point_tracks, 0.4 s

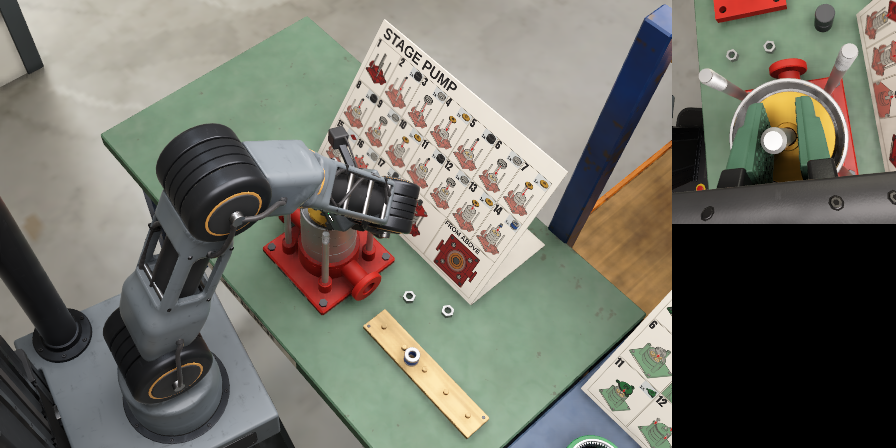R -12 -45 1285, -47 -10 88, 76 -54 35, 20. Base. Camera 1254, 2 -53 -85
0: (365.6, 200.5, 1.179)
1: (318.1, 201.6, 1.278)
2: (337.3, 188.2, 1.292)
base: (0.000, 0.000, 0.000)

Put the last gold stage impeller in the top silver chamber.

0: (364.9, 203.6, 1.187)
1: (314.3, 207.1, 1.283)
2: (340.6, 188.8, 1.302)
